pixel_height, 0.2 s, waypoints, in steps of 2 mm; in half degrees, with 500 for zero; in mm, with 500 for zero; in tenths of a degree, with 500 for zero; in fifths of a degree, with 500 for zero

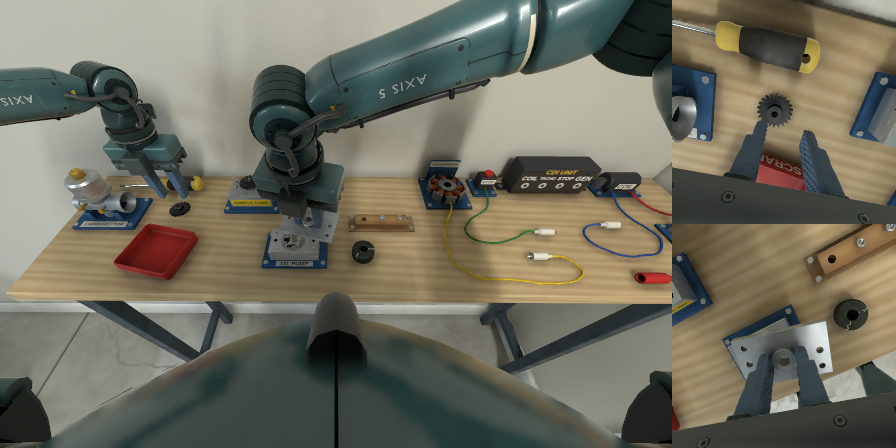R -46 329 290, 2 98 20, 97 3 -24, 23. L -341 376 404, 0 100 -1, 100 0 -1, 34. Base. Head 0 50. Camera 1337, 0 77 64, 100 0 0

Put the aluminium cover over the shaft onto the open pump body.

R291221498503474497477 L171191480500500500500 B501500499
